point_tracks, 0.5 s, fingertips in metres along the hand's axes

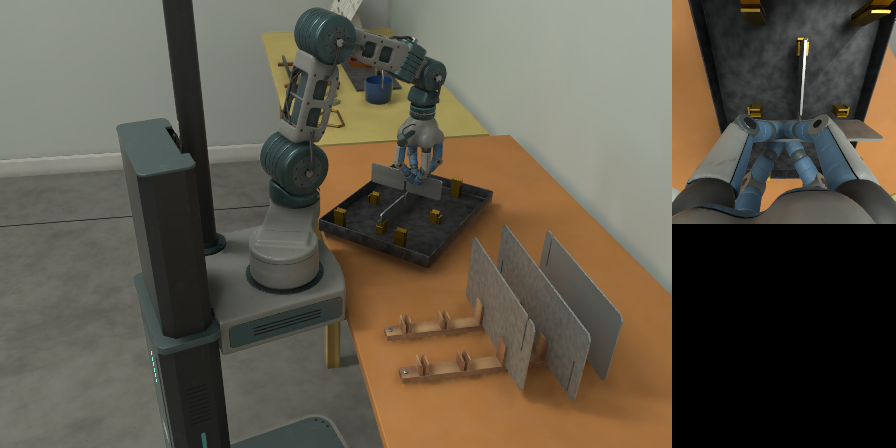R 199 -115 1607, -1 86 52, -21 -51 84, 3, tips 0 -11 156, 11 0 156, 0 11 156, -11 0 157. Base. Camera 850, 1 -86 -51
0: (420.0, 130.3, 1.544)
1: (417.8, 178.0, 1.597)
2: (414.8, 173.8, 1.616)
3 thumb: (0.000, -0.011, 0.156)
4 index: (0.011, 0.000, 0.156)
5 middle: (0.000, 0.011, 0.156)
6 ring: (-0.011, 0.000, 0.157)
base: (0.000, 0.000, 0.000)

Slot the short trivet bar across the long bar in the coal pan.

0: (419.6, 139.6, 1.555)
1: (416.8, 186.2, 1.610)
2: (414.3, 182.4, 1.626)
3 thumb: (0.000, 0.015, 0.138)
4 index: (-0.028, -0.002, 0.123)
5 middle: (-0.001, -0.028, 0.122)
6 ring: (0.030, -0.002, 0.122)
